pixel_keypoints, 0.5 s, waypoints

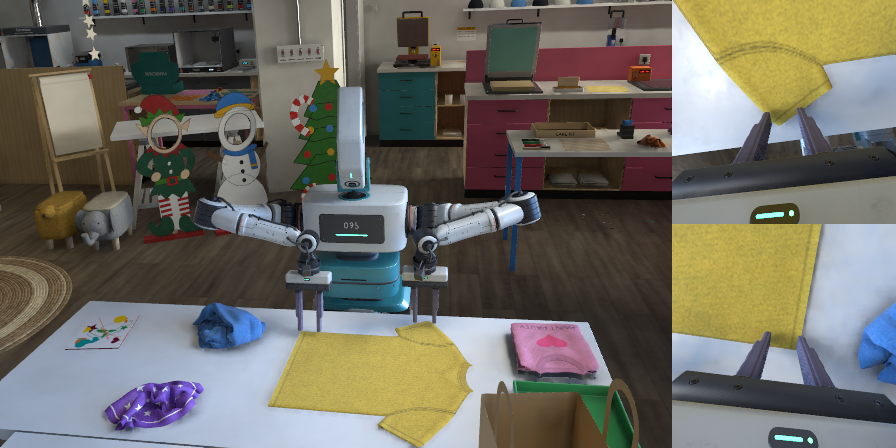R -78 304 1848, 1 98 20, -98 -2 17, 45. L 266 281 1869, 6 91 42, -98 -2 17, 45. Base. Camera 1725, -4 -93 -35

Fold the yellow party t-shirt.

R472598502484657502462655502 L587591502577642502596643503 B500500500
